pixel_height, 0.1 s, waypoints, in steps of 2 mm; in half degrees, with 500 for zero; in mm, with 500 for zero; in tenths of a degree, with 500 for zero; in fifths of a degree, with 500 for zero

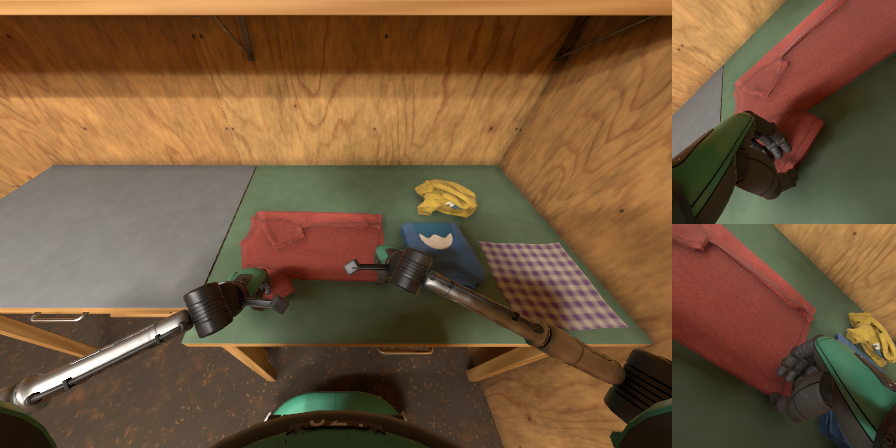R 119 534 312, 0 100 1, 3 -1 100, 21, tips 15 29 124, 21 66 125, 4 65 125, -13 64 122, -28 66 109. L -180 535 244, 0 100 0, 0 0 -100, 22, tips 15 -28 124, 21 -66 125, 4 -65 125, -13 -63 122, -28 -65 109. Base. Head 0 43. Camera 1350, 0 73 68, 100 0 0

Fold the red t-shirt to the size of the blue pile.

R379274406499500500489t500506500i500494500m500493500r500492500l500490500 L263298406499500500489t500494500i500506500m500505500r500510500l500507500 B500500500 E499500
